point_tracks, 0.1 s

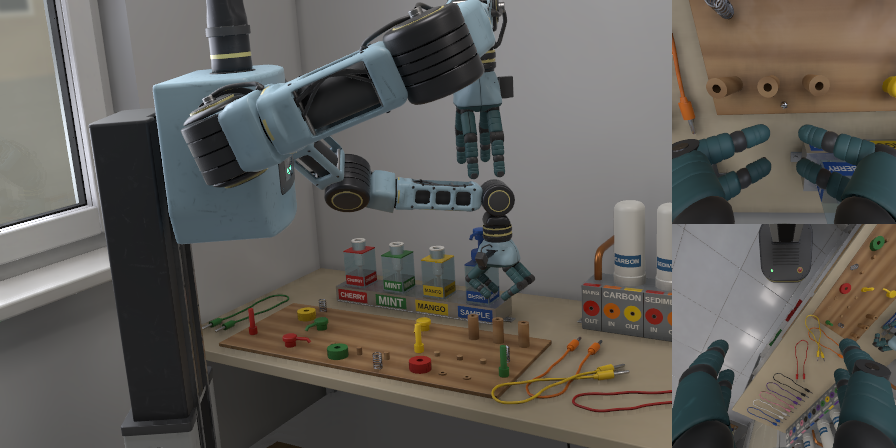R 215 -94 1258, 8 97 23, 2 -24 97, 112, tips 19 -66 131, 19 66 131, -19 66 131, -19 -66 131. L 345 160 1762, 8 97 24, -81 -7 58, 24, tips 19 20 109, 19 -20 109, -19 -20 109, -19 20 109. Base. Camera 1482, -8 -97 -24
0: (475.0, 79.6, 1.230)
1: (485.4, 167.9, 1.194)
2: (472.3, 153.4, 1.322)
3: (0.019, -0.066, 0.131)
4: (0.019, 0.066, 0.131)
5: (-0.019, 0.066, 0.131)
6: (-0.019, -0.066, 0.131)
10: (497.0, 244.1, 1.734)
11: (489.7, 297.8, 1.775)
12: (508.8, 300.4, 1.750)
13: (0.019, 0.020, 0.109)
14: (0.019, -0.020, 0.109)
15: (-0.019, -0.020, 0.109)
16: (-0.019, 0.020, 0.109)
base: (0.000, 0.000, 0.000)

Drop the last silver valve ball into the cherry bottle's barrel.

0: (475.4, 79.6, 1.230)
1: (485.7, 168.0, 1.194)
2: (472.5, 153.5, 1.322)
10: (497.6, 263.9, 1.744)
11: (490.4, 316.8, 1.785)
12: (509.4, 319.7, 1.760)
15: (-0.019, -0.020, 0.110)
16: (-0.019, 0.020, 0.110)
